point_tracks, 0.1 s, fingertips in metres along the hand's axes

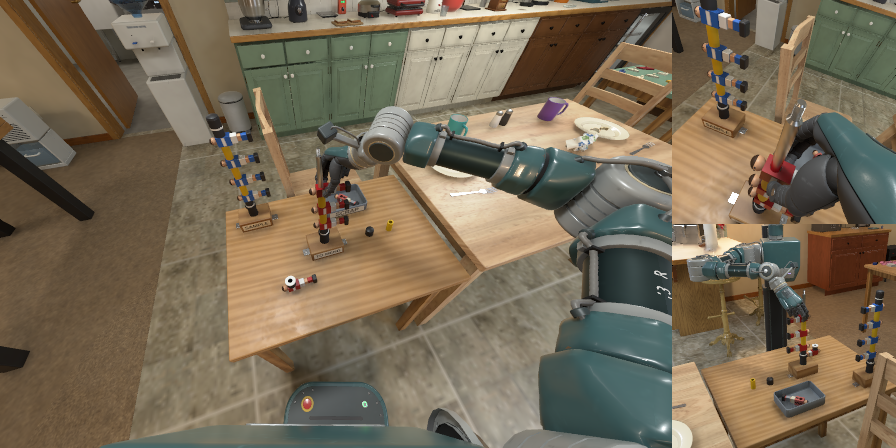R -29 -92 560, -37 68 63, -32 -73 61, 23, tips 15 27 125, 23 65 125, 6 65 126, -10 43 56, -22 42 51. Base. Head 0 51. Camera 653, 0 -62 -78
0: (341.9, 142.6, 0.484)
1: (325.8, 191.9, 0.547)
2: (320.9, 181.1, 0.573)
3 thumb: (0.015, 0.027, 0.125)
4 index: (0.023, 0.065, 0.125)
5 middle: (0.006, 0.065, 0.126)
6 ring: (-0.010, 0.043, 0.056)
7 little: (-0.022, 0.042, 0.051)
base: (0.000, 0.000, 0.000)
head: (0.007, 0.894)

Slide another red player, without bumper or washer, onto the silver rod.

0: (346.6, 134.7, 0.474)
1: (330.5, 187.4, 0.533)
2: (323.8, 173.7, 0.566)
3 thumb: (0.015, 0.020, 0.124)
4 index: (0.023, 0.074, 0.125)
5 middle: (0.006, 0.075, 0.125)
6 ring: (-0.010, 0.043, 0.058)
7 little: (-0.022, 0.041, 0.052)
head: (0.006, 0.894)
